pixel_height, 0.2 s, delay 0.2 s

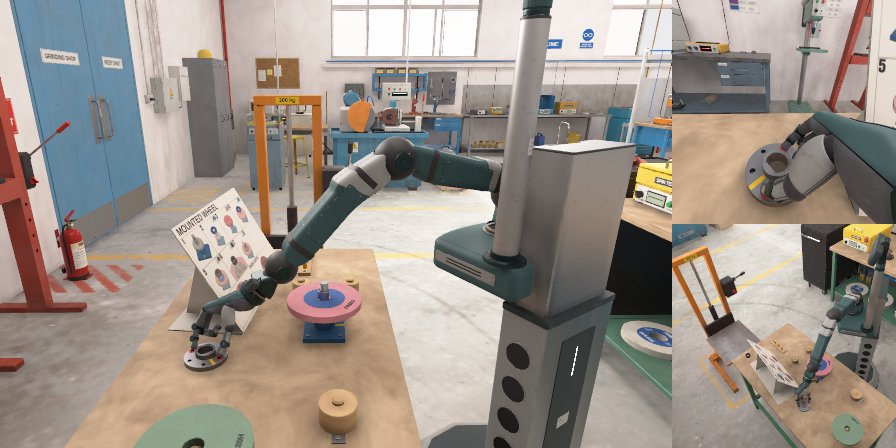R -285 545 802, -25 79 -56, -91 0 40, 35, tips 15 12 124, 15 81 126, 6 44 74. Base. Camera 572, 0 31 95, 100 0 0

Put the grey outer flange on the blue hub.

R207348020500500500495t500506500i500495500m500500500 B500500500
